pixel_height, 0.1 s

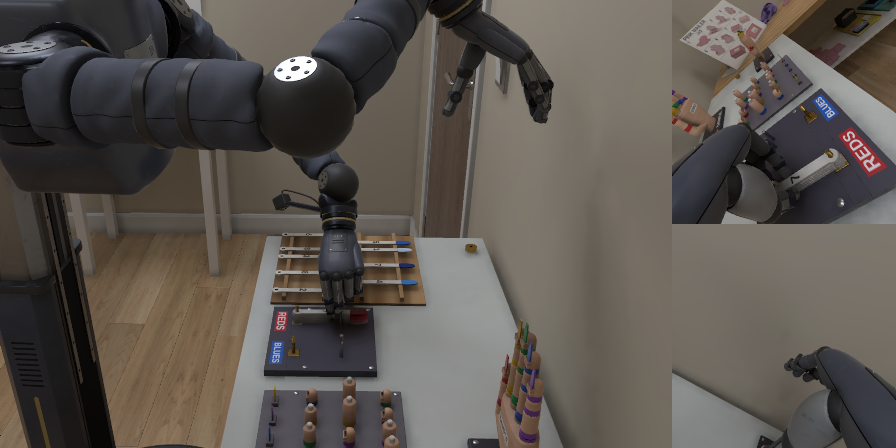R 213 274 889, 0 100 0, 100 0 -6, 96, tips 15 -12 123, 21 106 124, 4 106 125, -13 107 122, -28 104 102. L -5 665 991, 2 100 -9, 0 9 100, 3, tips 15 -33 124, 16 -60 126, 7 -43 72, -10 -41 64, -22 -39 58. Camera 699, 0 45 89, 100 0 0

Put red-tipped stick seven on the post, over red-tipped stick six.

R492108425500500500500 L331308034500500500506t500503500i499495500m500500500r500500500l500500500
